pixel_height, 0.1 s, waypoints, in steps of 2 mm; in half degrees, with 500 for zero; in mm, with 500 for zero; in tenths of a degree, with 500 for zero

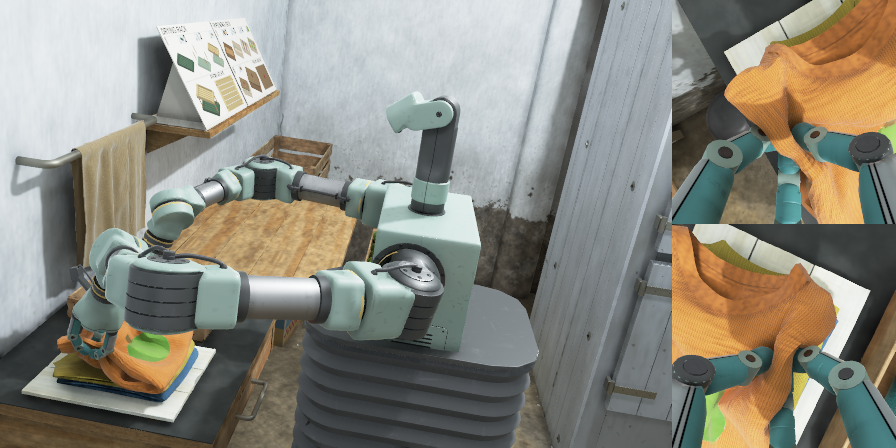R -365 672 1163, -36 93 -12, 20 20 96, 5, tips 0 -16 144, 8 1 147, -7 2 146. L -382 673 1007, -30 93 21, 15 -17 97, 4, tips 0 15 145, 5 -2 147, -9 0 147. Base. Camera 1593, 4 35 94, 99 -11 0

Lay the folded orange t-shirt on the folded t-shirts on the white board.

R120315452500500499521t500522487i467485471m532483472 L085354452500500499527t500476486i468517470m536516470 B500501500
